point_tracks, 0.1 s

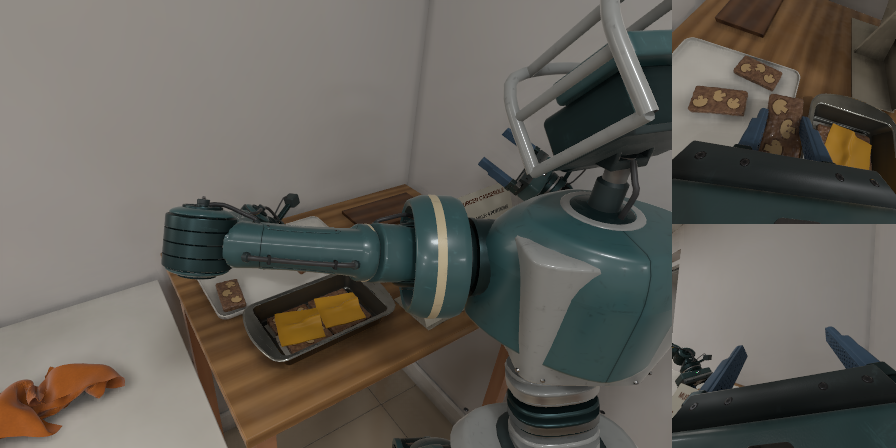R 351 -163 947, -76 -64 13, 61 -62 49, 110. L -53 72 1007, 55 35 76, 62 44 -65, 44. Base. Camera 678, 2 -85 -53
0: (542.0, 182.4, 0.931)
1: (483.3, 164.2, 0.915)
2: (509.0, 132.2, 0.979)
10: (278.0, 237.2, 0.917)
11: (320.2, 260.9, 0.987)
12: (304.0, 247.4, 1.028)
base: (0.000, 0.000, 0.000)

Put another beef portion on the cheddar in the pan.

0: (542.1, 182.4, 0.931)
1: (483.4, 164.2, 0.915)
2: (509.1, 132.2, 0.979)
10: (273.1, 250.8, 0.871)
11: (317.7, 274.6, 0.940)
12: (302.9, 260.7, 0.980)
